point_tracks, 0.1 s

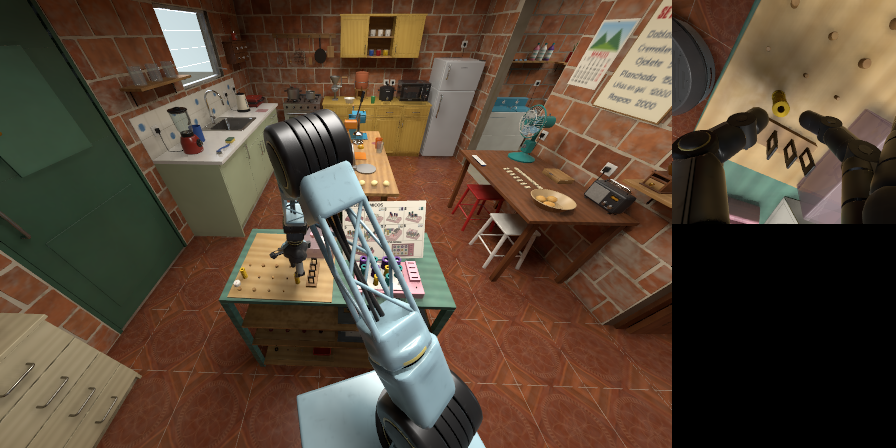R -180 197 991, -12 73 67, -46 -64 61, 33, tips 0 -29 175, 30 122 160, 0 27 178, -30 125 157. Base. Head -15 41. Camera 1766, 0 -76 -65
0: (294.2, 249.9, 0.910)
1: (296.3, 272.2, 0.975)
2: (292.1, 263.1, 1.007)
3: (0.000, -0.029, 0.175)
4: (0.030, 0.122, 0.160)
5: (0.000, 0.027, 0.178)
6: (-0.030, 0.125, 0.157)
base: (0.000, 0.000, 0.000)
head: (-0.269, 0.708)

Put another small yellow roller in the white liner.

0: (292.5, 251.1, 0.911)
1: (296.3, 272.8, 0.977)
2: (292.1, 263.7, 1.010)
4: (0.030, 0.126, 0.155)
base: (0.000, 0.000, 0.001)
